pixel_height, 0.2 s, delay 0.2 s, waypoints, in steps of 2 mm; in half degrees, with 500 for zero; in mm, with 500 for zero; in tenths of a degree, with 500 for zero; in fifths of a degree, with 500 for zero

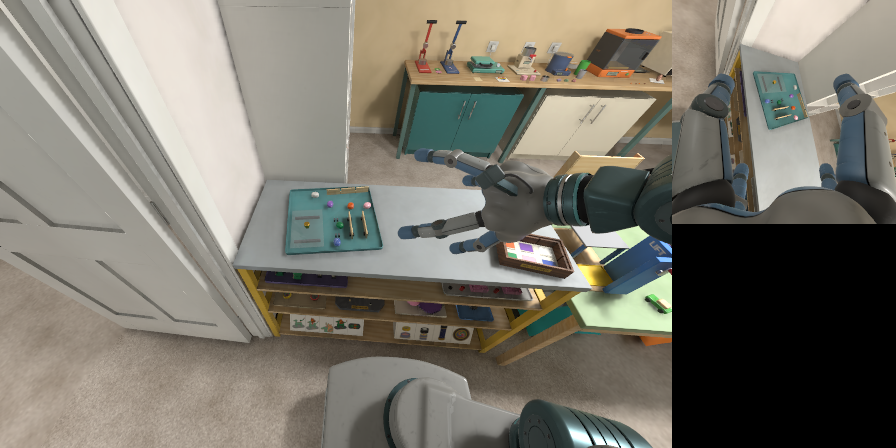R 186 308 317, -48 63 61, 76 -5 65, 160, tips 0 -93 158, 93 0 158, 0 93 158, -93 0 158. Base. Head 4 49. Camera 1564, 0 75 66, 100 0 0

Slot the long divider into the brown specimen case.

R441203628 B522500499
